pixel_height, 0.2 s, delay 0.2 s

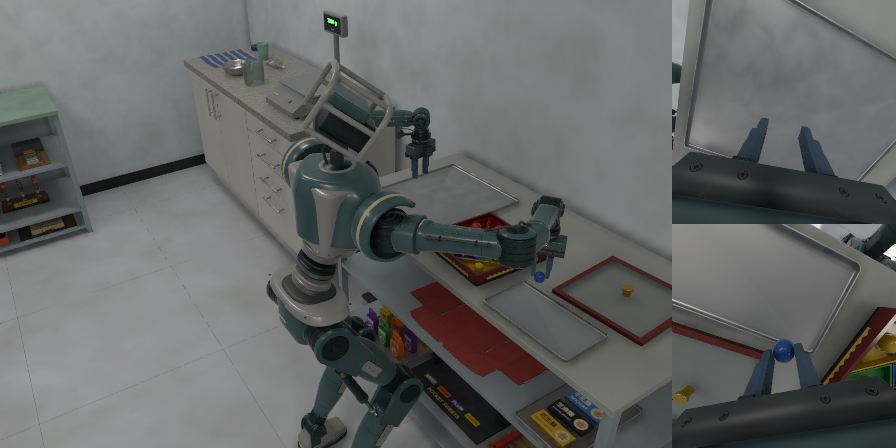R 534 1031 1391, 0 100 -2, -92 1 39, 28. L 260 986 1961, 1 100 0, 75 -1 66, 43. Base. Camera 1118, -2 52 85, 100 5 0

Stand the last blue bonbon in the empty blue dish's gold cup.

R530251087501479500498 L419172132 B500500500
